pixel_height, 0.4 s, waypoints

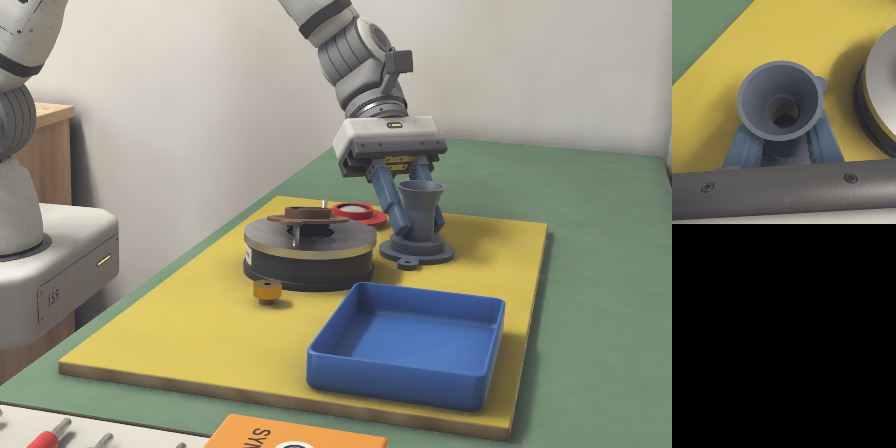R 97 278 1029, 31 68 -66, -91 0 -42, 31. Camera 325, 1 27 96, 100 -4 0

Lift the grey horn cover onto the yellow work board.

R416221047500500500531
